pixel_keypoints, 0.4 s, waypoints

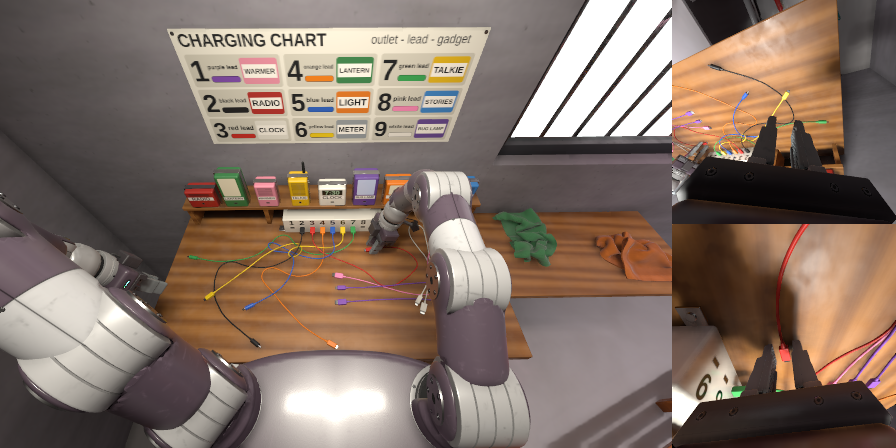R 123 77 931, -29 64 71, 22 77 -60, 25. L -419 140 640, 20 39 90, -87 -34 34, 23. Base. Head 0 52. Camera 1619, 0 -61 -79

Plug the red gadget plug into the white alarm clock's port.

R550500501534530493536537509 L270570500 B500500500
